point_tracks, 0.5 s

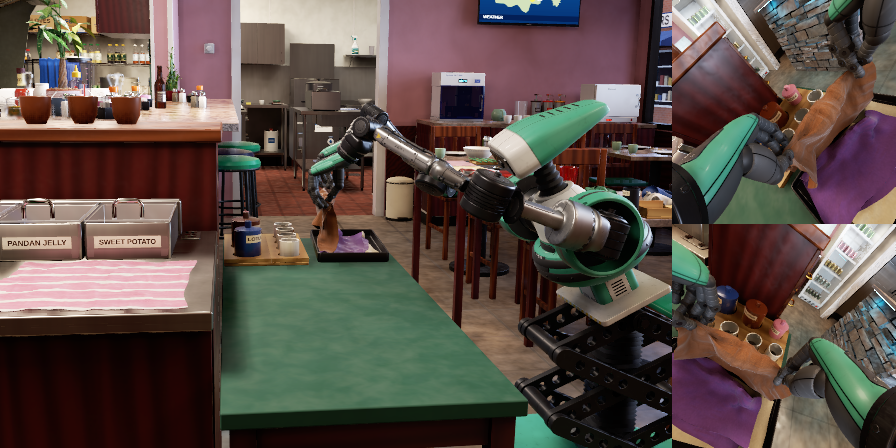R -12 -103 2069, -6 100 6, -100 -6 -4, 0, tips 11 54 121, 20 43 123, 3 64 125, -12 49 121, -27 50 109. L -26 -52 1900, -5 97 25, 93 14 -34, 0, tips 22 -46 118, 21 -62 123, 6 -42 123, -13 -47 121, -28 -49 109. Base. Camera 432, 2 -98 -18
0: (333.1, 139.7, 2.062)
1: (334.2, 184.9, 2.069)
2: (326.7, 184.5, 2.069)
3: (0.011, 0.054, 0.121)
4: (0.020, 0.043, 0.123)
5: (0.003, 0.064, 0.125)
6: (-0.012, 0.049, 0.121)
7: (-0.027, 0.050, 0.109)
10: (326.8, 153.6, 1.870)
11: (328.0, 202.4, 1.897)
12: (320.5, 201.3, 1.903)
13: (0.022, -0.046, 0.118)
14: (0.021, -0.062, 0.123)
15: (0.006, -0.042, 0.123)
16: (-0.013, -0.047, 0.121)
17: (-0.028, -0.049, 0.109)
base: (0.000, 0.000, 0.000)

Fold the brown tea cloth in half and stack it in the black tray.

0: (340.2, 141.1, 2.067)
1: (341.4, 186.1, 2.074)
2: (334.0, 185.7, 2.073)
3: (0.019, 0.080, 0.105)
4: (0.018, 0.027, 0.114)
5: (0.004, 0.054, 0.121)
7: (-0.028, 0.050, 0.109)
10: (337.5, 155.7, 1.874)
11: (339.0, 204.3, 1.901)
12: (331.4, 203.3, 1.908)
13: (0.019, -0.058, 0.112)
14: (0.021, -0.055, 0.121)
15: (0.005, -0.037, 0.120)
17: (-0.027, -0.049, 0.109)
